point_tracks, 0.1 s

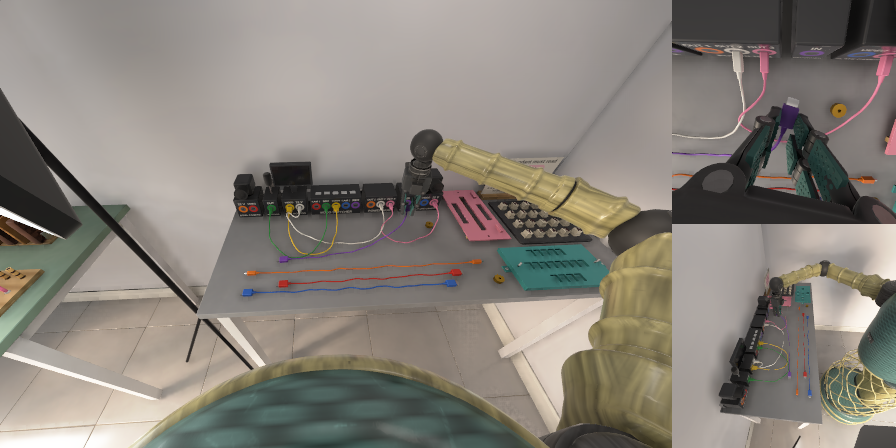R 253 -59 811, 0 69 72, 98 15 -15, 19. Base. Camera 640, 0 -71 -71
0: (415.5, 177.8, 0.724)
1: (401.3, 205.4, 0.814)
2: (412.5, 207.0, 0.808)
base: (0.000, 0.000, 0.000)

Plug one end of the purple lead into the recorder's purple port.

0: (420.3, 174.0, 0.740)
1: (408.6, 202.2, 0.827)
2: (414.3, 202.3, 0.827)
